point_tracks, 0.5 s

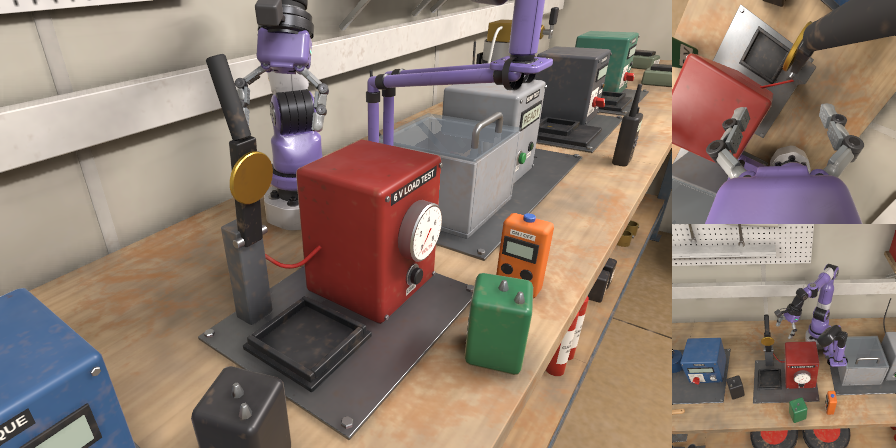R -71 -121 605, -7 99 8, -100 -8 3, 82. Camera 1287, -4 -88 -48
0: (284.9, 31.0, 0.596)
1: (318.7, 130.7, 0.603)
2: (239.0, 125.2, 0.607)

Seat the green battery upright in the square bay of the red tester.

0: (344.0, 49.9, 0.537)
1: (398.2, 148.4, 0.577)
2: (325.8, 163.4, 0.530)
